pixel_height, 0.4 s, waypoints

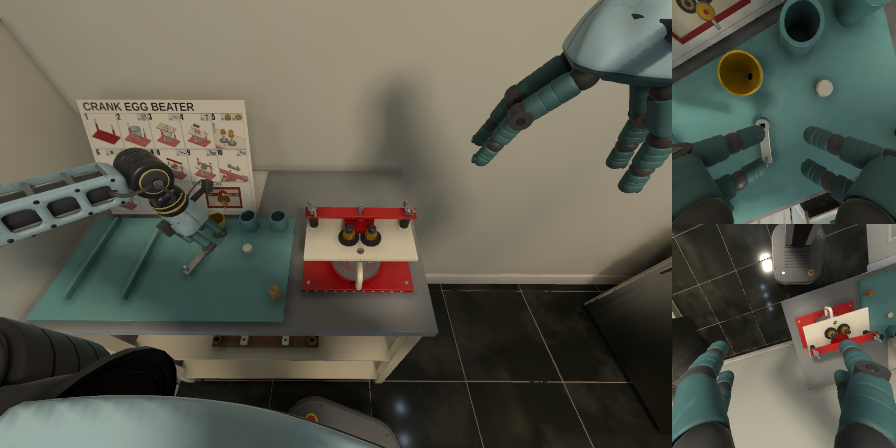R 219 165 222, 0 100 0, -95 0 30, 112, tips 19 -66 131, 19 66 131, -19 66 131, -19 -66 131. L -304 509 357, 6 100 7, 88 -2 -47, 32, tips 19 24 109, 19 -24 109, -19 -24 109, -19 24 109. Base. Camera 585, 0 78 63, 100 0 0

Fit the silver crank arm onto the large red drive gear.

Ri500500500m500500500 L197251032501492501499t500500500i500500500m500500500r500500500 B500500500
